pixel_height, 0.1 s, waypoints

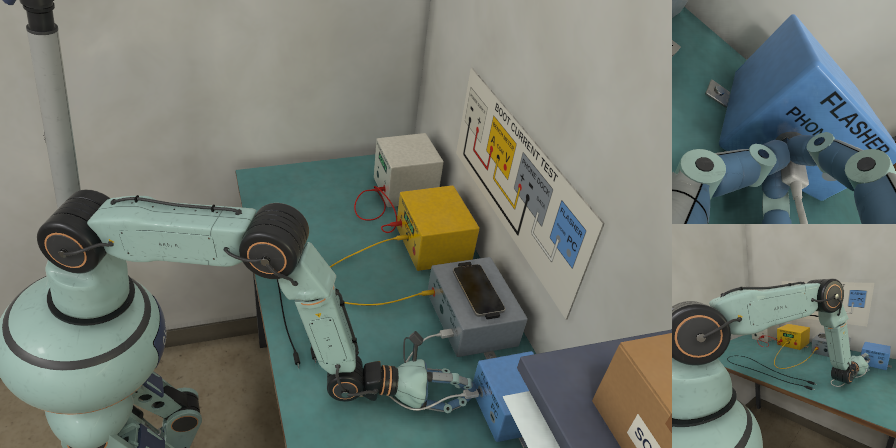R 290 1077 763, 99 12 -2, 2 -29 -96, 1, tips 0 -4 144, 8 6 146, -12 0 146. Base. Camera 1119, 1 65 76, 100 -2 0

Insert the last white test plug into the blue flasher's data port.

R469388040500500500509t500512493i479486485m524493486 B500500500
